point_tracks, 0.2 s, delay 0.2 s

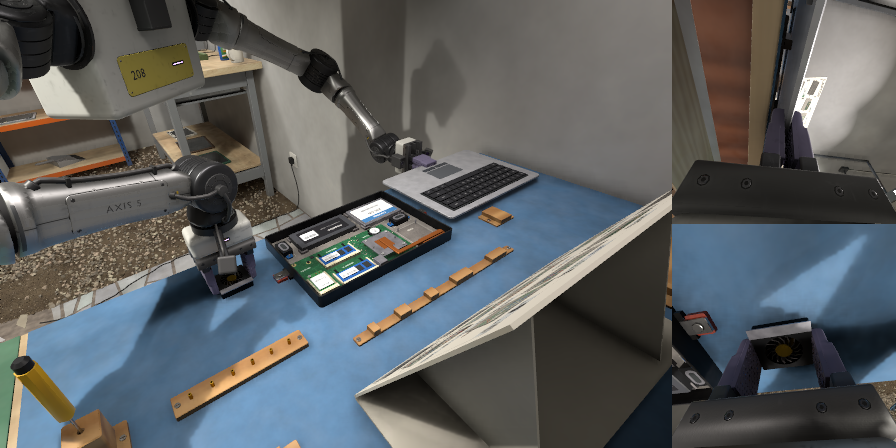R -180 87 607, 7 84 54, -82 35 -44, 55. L 244 -154 943, 55 42 -72, -6 -84 -54, 5. Base. Camera 406, -7 -84 -54
0: (211.7, 213.8, 0.542)
1: (250.1, 264.8, 0.623)
2: (208.1, 283.2, 0.590)
10: (396.5, 152.1, 1.029)
11: (427.6, 160.4, 0.936)
12: (426.9, 169.0, 0.949)
base: (0.000, 0.000, 0.000)

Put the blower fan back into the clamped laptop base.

0: (210.2, 201.4, 0.531)
1: (246.8, 256.1, 0.610)
2: (209.8, 271.8, 0.582)
10: (396.6, 152.2, 1.029)
11: (427.5, 161.1, 0.937)
12: (427.0, 168.1, 0.948)
